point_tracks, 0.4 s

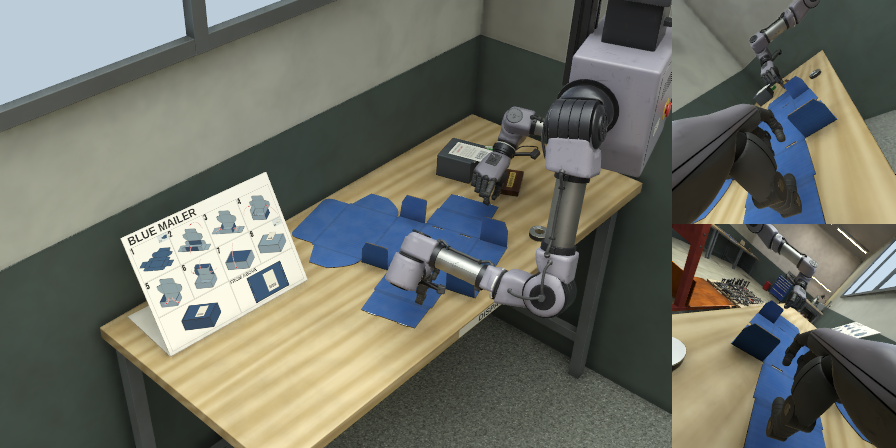R 426 -60 2477, -16 91 37, -56 23 -79, 29, tips 15 16 108, 24 76 110, 5 44 74, -11 40 66, -27 37 60. L 224 158 2175, 10 64 76, -35 74 -57, 29, tips 15 -16 108, 24 -76 109, 5 -44 75, -11 -40 67, -27 -37 59. Base. Camera 1451, -1 -82 -58
0: (497.1, 161.2, 2.432)
1: (491.2, 199.8, 2.497)
2: (483.8, 203.5, 2.458)
3: (0.015, 0.016, 0.108)
4: (0.024, 0.076, 0.110)
5: (0.005, 0.044, 0.074)
6: (-0.011, 0.040, 0.066)
7: (-0.027, 0.037, 0.060)
10: (425.0, 257.5, 2.083)
11: (423.2, 295.1, 2.161)
12: (429.1, 279.5, 2.189)
13: (0.015, -0.016, 0.108)
14: (0.024, -0.076, 0.109)
15: (0.005, -0.044, 0.075)
16: (-0.011, -0.040, 0.067)
17: (-0.027, -0.037, 0.059)
base: (0.000, 0.000, 0.000)

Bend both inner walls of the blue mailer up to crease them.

0: (478.9, 159.6, 2.506)
1: (477.1, 193.6, 2.585)
2: (470.0, 200.1, 2.548)
4: (0.023, 0.077, 0.110)
5: (0.005, 0.044, 0.075)
6: (-0.011, 0.041, 0.066)
7: (-0.027, 0.037, 0.059)
10: (392.7, 270.5, 2.100)
11: (389.3, 312.8, 2.161)
12: (396.5, 299.4, 2.194)
14: (0.023, -0.077, 0.109)
16: (-0.011, -0.040, 0.066)
17: (-0.027, -0.037, 0.060)
